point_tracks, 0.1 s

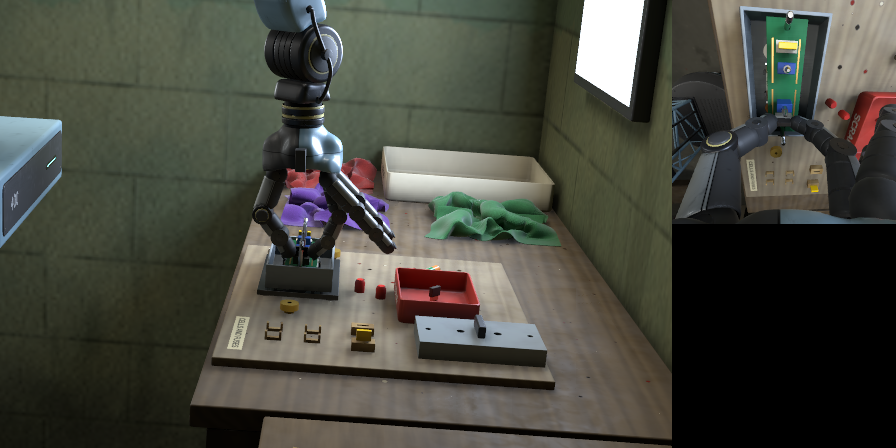R -49 29 1617, -1 97 26, 100 2 -2, 15, tips 0 -21 175, 30 122 159, 0 17 177, -30 123 159. Camera 1326, 7 -96 -26
0: (301.7, 162.0, 1.586)
1: (289.2, 243.1, 1.617)
2: (313.2, 243.6, 1.617)
3: (0.000, -0.021, 0.175)
4: (0.030, 0.122, 0.159)
5: (0.000, 0.017, 0.177)
6: (-0.030, 0.123, 0.159)

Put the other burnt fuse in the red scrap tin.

0: (301.6, 161.8, 1.586)
1: (294.1, 243.1, 1.617)
2: (308.0, 243.4, 1.617)
3: (0.000, -0.011, 0.172)
4: (0.030, 0.114, 0.165)
5: (0.000, 0.002, 0.172)
6: (-0.030, 0.115, 0.165)
